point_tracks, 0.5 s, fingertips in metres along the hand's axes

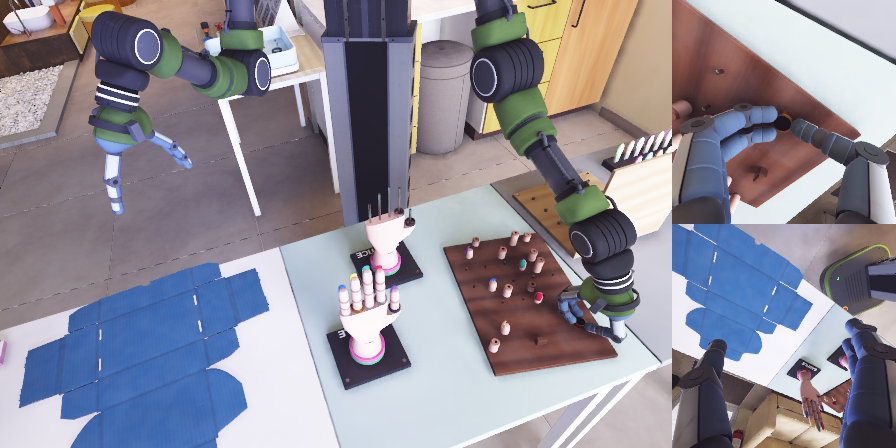R -333 -77 741, 9 70 71, 56 -63 54, 126, tips 0 -75 146, 12 74 147, -12 74 147. L 496 203 834, 2 62 78, 60 62 -51, 13, tips 0 15 128, 12 -15 130, -12 -15 130. Base. Camera 792, -10 -70 -71
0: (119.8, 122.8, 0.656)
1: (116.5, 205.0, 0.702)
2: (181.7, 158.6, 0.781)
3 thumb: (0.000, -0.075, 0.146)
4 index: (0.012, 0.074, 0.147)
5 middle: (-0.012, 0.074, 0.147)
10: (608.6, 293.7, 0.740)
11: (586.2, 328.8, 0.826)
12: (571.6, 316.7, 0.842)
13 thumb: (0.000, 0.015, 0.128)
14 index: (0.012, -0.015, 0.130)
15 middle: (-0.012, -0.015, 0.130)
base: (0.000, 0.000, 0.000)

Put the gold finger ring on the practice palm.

0: (119.8, 122.7, 0.656)
1: (116.5, 204.8, 0.702)
2: (181.7, 158.5, 0.780)
10: (587.8, 264.0, 0.715)
11: (563.9, 300.8, 0.804)
12: (555.1, 293.6, 0.814)
13 thumb: (0.000, 0.012, 0.127)
14 index: (0.012, -0.012, 0.129)
15 middle: (-0.012, -0.013, 0.129)
